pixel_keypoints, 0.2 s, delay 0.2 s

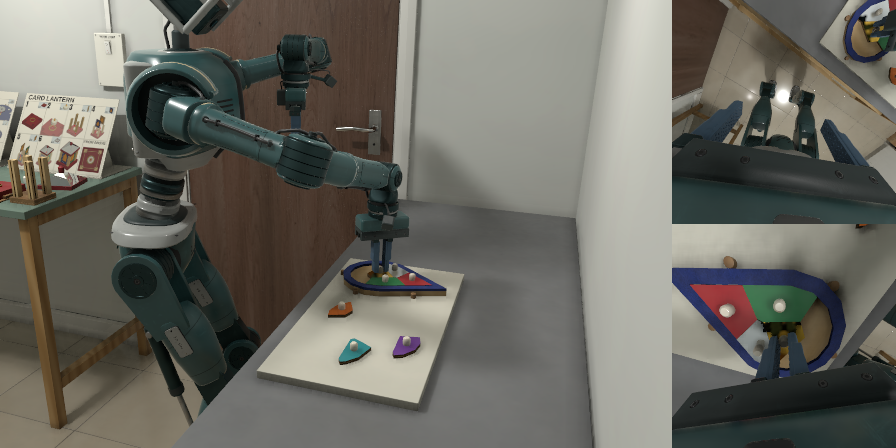R 100 95 1425, -2 94 33, -96 8 -27, 13. L -97 -212 1541, -1 94 33, 4 33 -94, 110. Base. Camera 607, 2 -94 -33

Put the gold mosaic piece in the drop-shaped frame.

R545486500552560501534562499 L459294500 B500500500
